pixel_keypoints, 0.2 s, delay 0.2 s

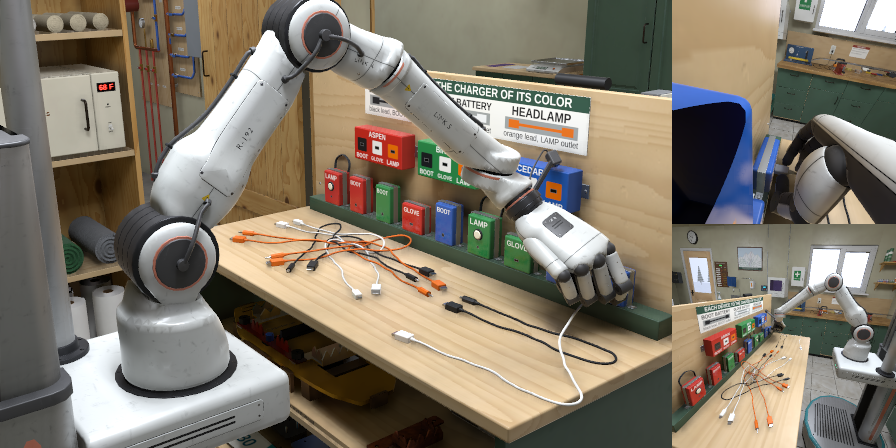R 443 126 1322, 42 80 43, 46 23 -86, 6, tips 24 47 154, 25 87 157, 9 61 102, -14 59 87, -31 56 80. Base. Camera 570, -2 -95 -30

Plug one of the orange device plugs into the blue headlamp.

R739524497754606495764612499t500500500i500500500m500501503r500499506l501500504 B500500500
